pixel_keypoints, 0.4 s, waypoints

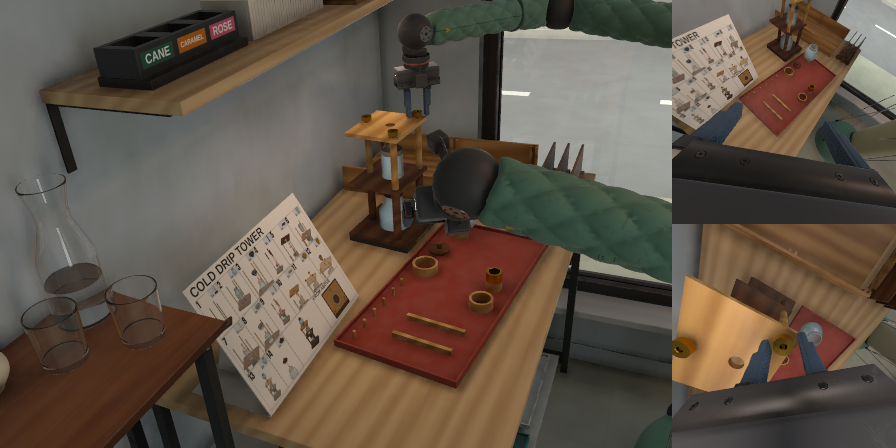R 215 -296 1708, 9 87 49, 98 -17 12, 37. L 172 -12 1014, 4 19 98, 100 -9 -2, 110. Camera 927, -9 -87 -49

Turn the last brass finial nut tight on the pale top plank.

R579265500576338489584326511 L619461500
